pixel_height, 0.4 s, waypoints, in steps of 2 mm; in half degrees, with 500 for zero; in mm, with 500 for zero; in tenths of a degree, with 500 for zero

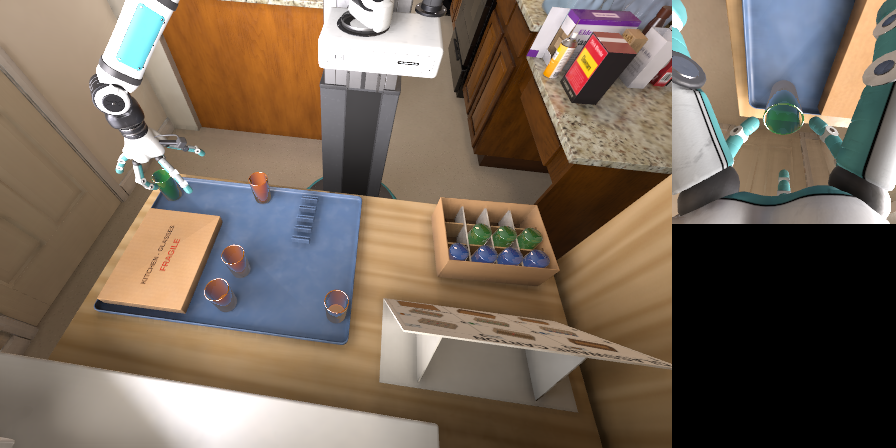R -480 650 606, 0 100 1, -81 1 -59, 158, tips 0 -118 127, 111 -36 129, 25 35 147, -69 95 129, -41 -13 147. Base. Camera 1552, 1 83 56, 100 -2 0

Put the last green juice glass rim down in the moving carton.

R164175448499500500500t500500500i500500500m500500500r500500499l500500500 B500500500
